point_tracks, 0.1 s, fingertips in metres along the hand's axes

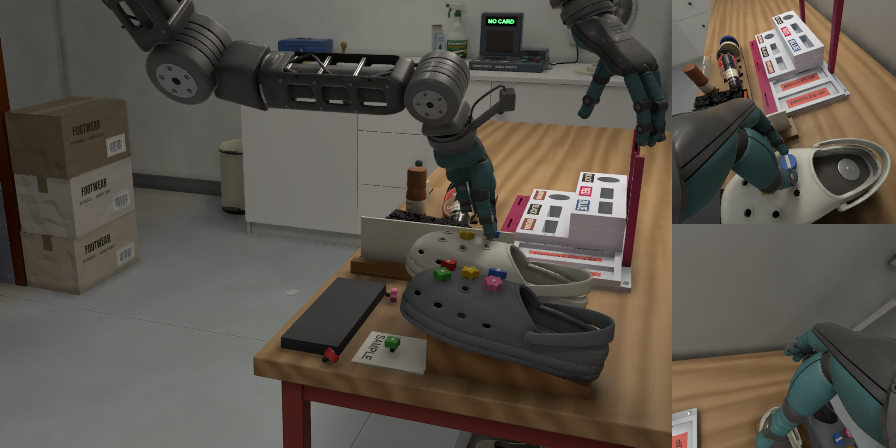R 374 -135 1008, 4 89 45, 51 37 -78, 96, tips 15 -12 123, 21 106 124, 4 106 125, -13 107 122. L 215 4 1067, 23 97 3, -27 9 -96, 11, tips 15 -29 124, 15 -65 125, 7 -44 67, -10 -42 59. Base. Camera 476, 0 -95 -32
0: (630.5, 28.9, 0.954)
1: (585.0, 109.5, 1.053)
2: (655.2, 132.6, 0.963)
3 thumb: (0.015, -0.012, 0.123)
4 index: (0.021, 0.106, 0.124)
5 middle: (0.004, 0.106, 0.125)
6 ring: (-0.013, 0.107, 0.122)
10: (469.8, 142.3, 1.064)
11: (488.4, 227.2, 1.053)
12: (490.1, 225.1, 1.082)
13 thumb: (0.015, -0.029, 0.124)
14 index: (0.015, -0.065, 0.125)
15 middle: (0.007, -0.044, 0.067)
16 ring: (-0.010, -0.042, 0.059)
base: (0.000, 0.000, 0.000)

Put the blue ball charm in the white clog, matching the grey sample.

0: (630.5, 28.9, 0.954)
1: (585.0, 109.6, 1.053)
2: (655.2, 132.6, 0.962)
10: (470.6, 137.8, 1.063)
11: (488.9, 223.0, 1.048)
12: (491.0, 220.5, 1.085)
13 thumb: (0.015, -0.023, 0.124)
14 index: (0.015, -0.071, 0.125)
15 middle: (0.007, -0.043, 0.069)
16 ring: (-0.010, -0.041, 0.062)
